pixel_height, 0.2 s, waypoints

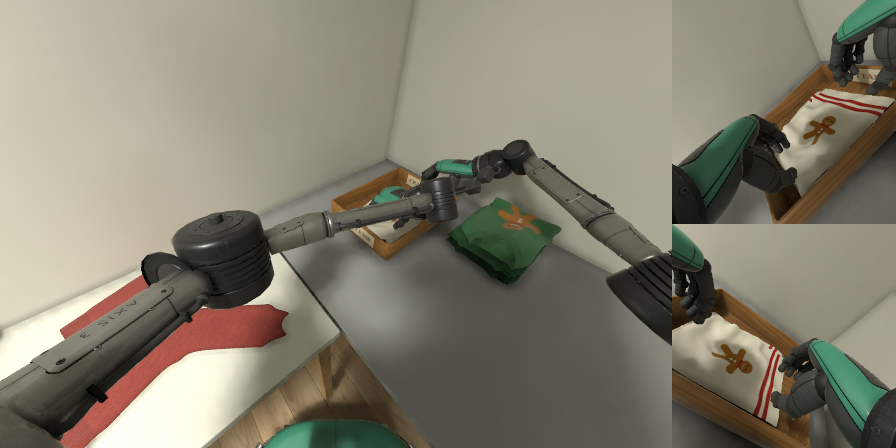R 283 399 545, -22 97 14, -63 -25 74, 31, tips 15 24 124, 21 70 125, 4 70 125, -12 70 122, -28 72 110. L 148 403 435, 0 98 20, 37 18 -91, 30, tips 15 -24 124, 21 -69 125, 4 -70 125, -12 -70 121, -27 -72 110. Base. Head 0 36. Camera 483, 0 70 72, 100 0 0

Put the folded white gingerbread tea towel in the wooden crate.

R434186106502502502506t500497500i500502500m500502500r500503500l500503500 L393212102501504500507t500504500i500496500m500496500r500498500l500498500 B500500500
